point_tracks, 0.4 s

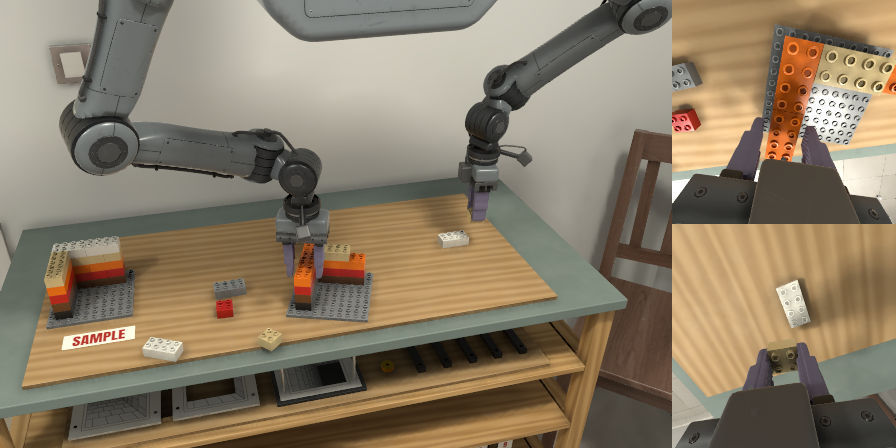R 311 -30 1398, 1 86 51, -6 -51 86, 31. L -60 87 1231, 1 86 50, 99 5 -11, 46. Base. Camera 787, -1 -86 -50
0: (481.3, 160.3, 1.337)
1: (478.3, 215.3, 1.376)
2: (472.5, 204.1, 1.419)
10: (301.5, 214.1, 1.171)
11: (320.7, 268.6, 1.228)
12: (287.5, 266.8, 1.235)
base: (0.000, 0.000, 0.000)

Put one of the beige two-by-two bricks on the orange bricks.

0: (434.1, 162.9, 1.279)
1: (431.0, 216.8, 1.331)
2: (429.8, 212.0, 1.349)
10: (299.6, 205.4, 1.160)
11: (318.9, 260.8, 1.217)
12: (285.4, 259.2, 1.223)
